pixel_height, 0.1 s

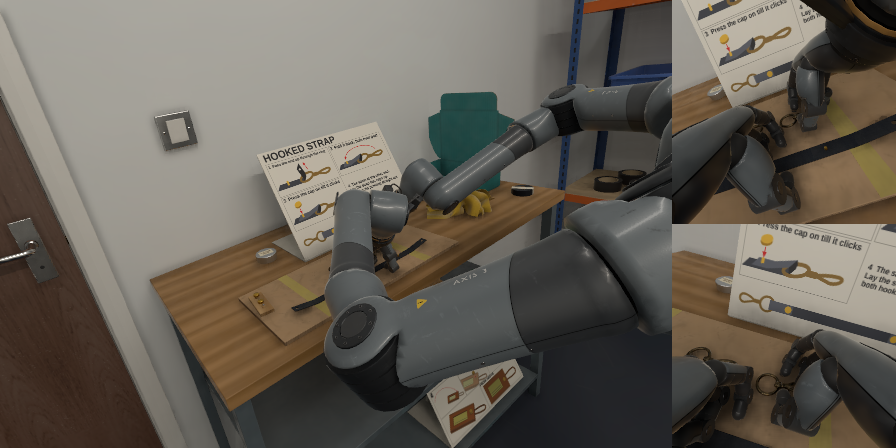R 32 448 851, -29 91 -30, -53 11 84, 7, tips 17 30 108, 25 63 109, 6 44 75, -13 40 66. L 40 449 771, 23 96 18, 70 -4 -71, 19, tips 17 -22 107, 26 -71 108, 6 -44 75, -13 -40 67. Base. Camera 456, -6 39 92, 99 14 0

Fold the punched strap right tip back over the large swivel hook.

R373251007500500500496t500503500i500496500m500501500r500500500 L379267005500500500496t500496501i500503501m500500501r500500501 B500500500
